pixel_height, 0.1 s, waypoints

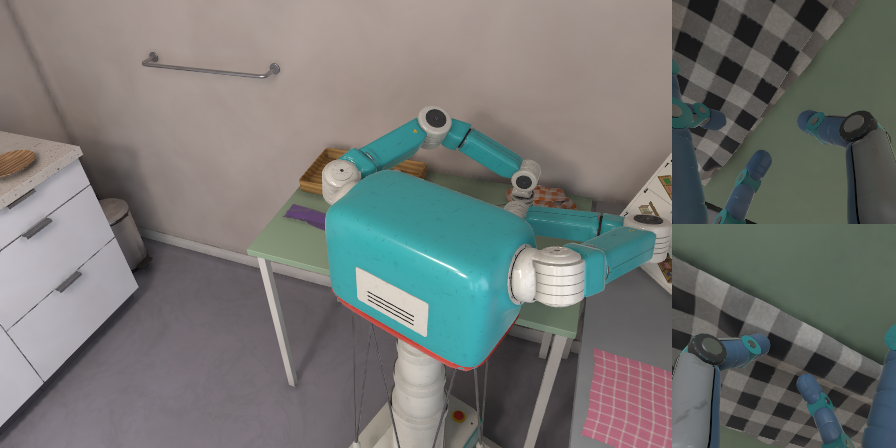R 389 1061 1034, 2 100 1, -75 1 66, 33, tips 0 -23 123, 96 0 109, 0 23 123, -95 0 110. L 446 1026 1161, 0 100 -3, -83 1 56, 32, tips 0 22 123, 92 0 112, 0 -23 123, -96 0 108. Base. Camera 1095, -6 62 78, 100 9 0

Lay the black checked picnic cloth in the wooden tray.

R505278027500499500499t500500500i500500500m500500500r499500499 L515237067499502500499t500502500i504500496m500500500r501500501 B499500500
